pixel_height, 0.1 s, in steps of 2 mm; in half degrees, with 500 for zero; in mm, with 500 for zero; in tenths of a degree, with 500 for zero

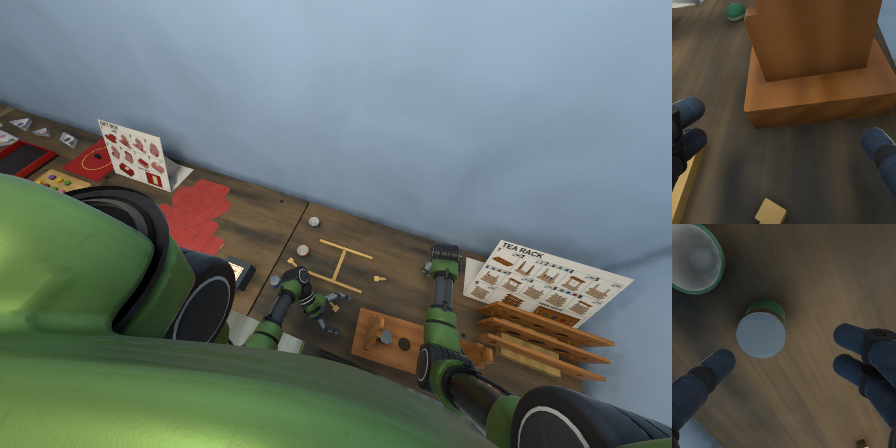R 405 910 334, -1 100 -3, -67 -2 -74, 66, tips 0 -42 145, 12 41 147, -12 41 147. L 23 916 140, 85 50 -17, -33 26 -91, 106, tips 0 62 145, 12 -61 147, -12 -61 146. Base. Camera 1770, 0 86 51, 100 0 0

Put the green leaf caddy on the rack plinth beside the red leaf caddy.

R433261430501502501501t500500500i500500500m500500500 L341313427500500500501t500500500i500499500m500499500 B500500500
